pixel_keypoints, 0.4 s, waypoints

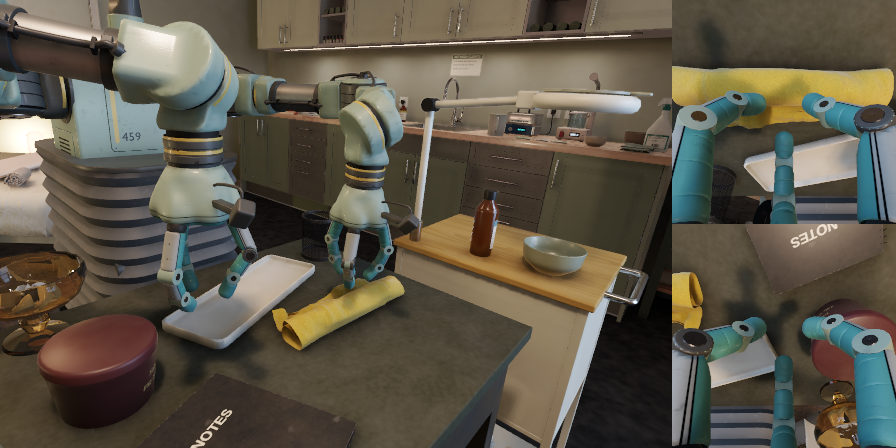R -158 76 466, -6 95 31, -96 4 -28, 37, tips 0 -26 146, 23 14 146, -23 13 146. L 28 79 647, -9 93 36, -25 33 -91, 37, tips 0 26 147, 23 -13 146, -23 -13 146. Base. Camera 1114, 5 -95 -31

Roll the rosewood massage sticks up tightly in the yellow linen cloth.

R360447501t500500500i500500500m500500500 L524486511509610477522568539t500522500i519489500m481489500 B500500500
